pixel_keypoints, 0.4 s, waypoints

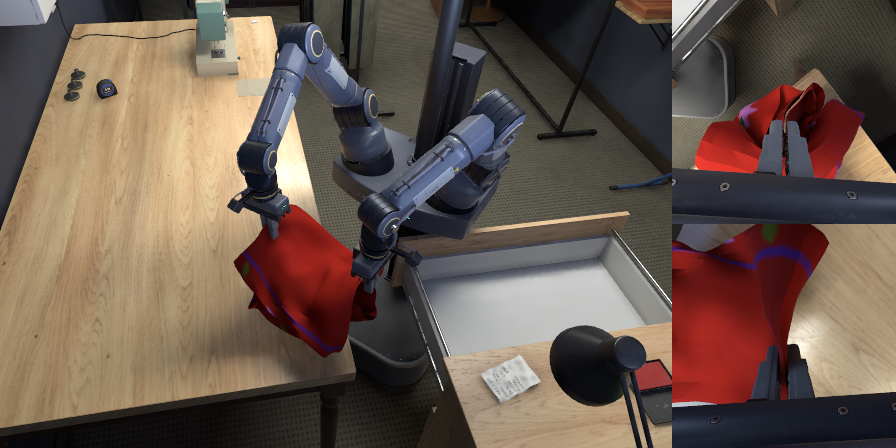R -161 21 1285, 6 75 66, -83 -34 45, 7. L 78 140 1176, -4 70 71, -56 57 -60, 3. Base. Camera 1980, 4 -70 -71

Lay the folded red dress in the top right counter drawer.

R428455500437513502432509499 L537538500530593502535586498 B390558639
